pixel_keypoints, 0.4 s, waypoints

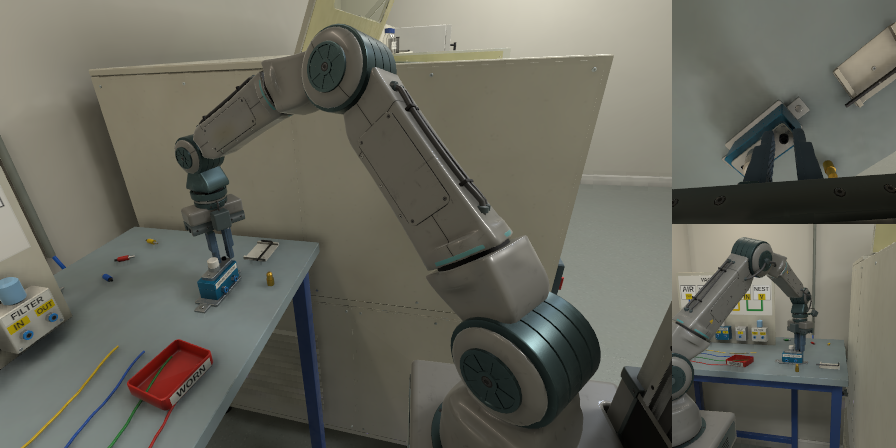R -244 66 767, 5 90 44, 76 -32 56, 19. Base. Camera 453, -5 -90 -44

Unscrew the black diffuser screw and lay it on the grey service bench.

R375468500380547506394541495 B500500500
